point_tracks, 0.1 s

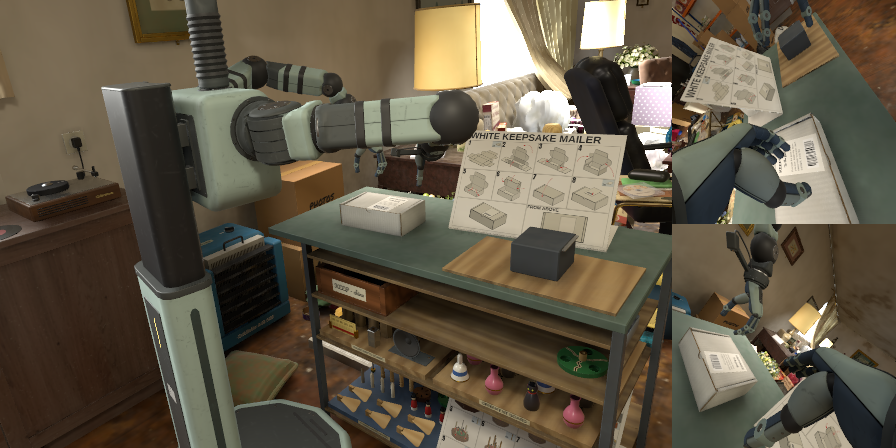R 218 -139 1306, -2 69 73, 15 -72 68, 81, tips 12 -11 103, 18 89 104, 4 90 105, -11 90 102. L 94 -157 1497, -14 93 33, -97 -19 14, 46, tips 13 -10 104, 18 -69 105, 3 -69 105, -10 -69 102. Base. Camera 1283, -9 -93 -35
0: (426.0, 131.5, 1.219)
1: (418.2, 182.2, 1.272)
2: (419.4, 157.1, 1.341)
3: (0.012, -0.011, 0.103)
4: (0.018, 0.089, 0.104)
5: (0.004, 0.090, 0.105)
6: (-0.011, 0.090, 0.102)
10: (373.1, 129.9, 1.458)
11: (355.6, 168.1, 1.502)
12: (377.4, 172.0, 1.493)
13: (0.013, -0.010, 0.104)
14: (0.018, -0.069, 0.105)
15: (0.003, -0.069, 0.105)
16: (-0.010, -0.069, 0.102)
base: (0.000, 0.000, 0.000)

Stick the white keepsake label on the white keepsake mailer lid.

0: (425.4, 131.4, 1.219)
1: (417.8, 182.1, 1.272)
2: (419.0, 157.0, 1.340)
6: (-0.011, 0.089, 0.102)
10: (357.1, 121.9, 1.467)
11: (340.1, 161.5, 1.507)
12: (368.4, 163.7, 1.500)
13: (0.013, 0.001, 0.104)
14: (0.018, -0.080, 0.105)
15: (0.003, -0.079, 0.105)
16: (-0.010, -0.080, 0.102)
